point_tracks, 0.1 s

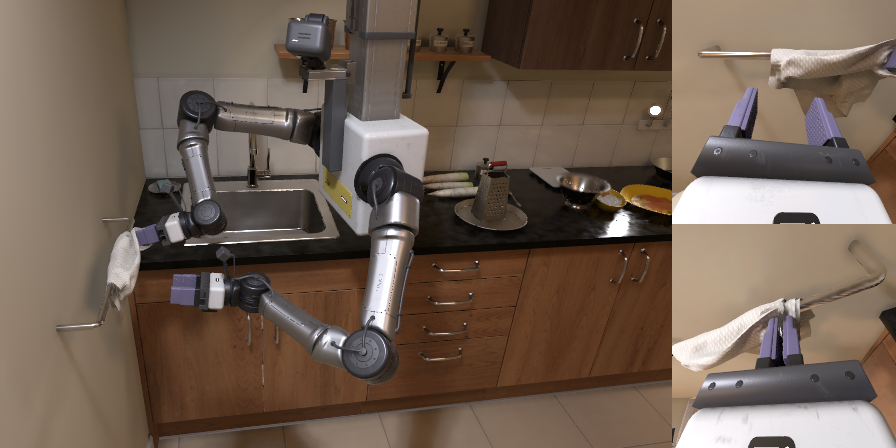R -483 31 1348, -96 27 -6, -14 -27 95, 4. L -360 147 1220, -97 -8 -24, -21 -30 93, 60. Base. Camera 1724, 5 -89 -46
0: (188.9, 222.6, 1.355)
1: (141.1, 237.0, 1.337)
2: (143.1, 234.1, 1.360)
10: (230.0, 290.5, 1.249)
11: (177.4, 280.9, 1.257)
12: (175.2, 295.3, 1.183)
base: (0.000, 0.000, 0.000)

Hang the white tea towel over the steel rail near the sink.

0: (188.9, 222.6, 1.355)
1: (141.3, 236.7, 1.339)
2: (142.9, 234.4, 1.358)
10: (228.9, 287.7, 1.247)
11: (176.3, 280.0, 1.262)
12: (173.6, 294.0, 1.177)
